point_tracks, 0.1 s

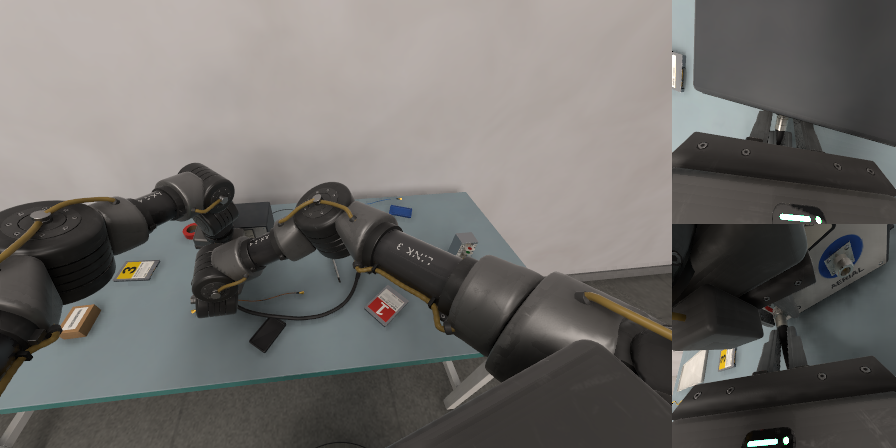R -315 116 706, -38 -15 91, 86 30 41, 11. L -320 89 733, -26 53 80, 96 10 25, 29. Base. Head -22 43. Camera 618, 0 -73 -68
0: (218.5, 280.9, 0.596)
1: (214.1, 263.8, 0.700)
2: (226.0, 266.5, 0.712)
10: (218.4, 233.2, 0.636)
11: (231.7, 254.9, 0.739)
12: (213.3, 253.7, 0.727)
base: (0.000, 0.000, 0.000)
head: (-0.383, 0.750)

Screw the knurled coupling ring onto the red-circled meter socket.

0: (218.8, 280.2, 0.598)
1: (216.8, 263.6, 0.704)
2: (224.4, 265.3, 0.712)
10: (217.2, 233.1, 0.636)
11: (232.3, 254.8, 0.739)
12: (213.1, 253.8, 0.727)
base: (0.000, 0.000, -0.001)
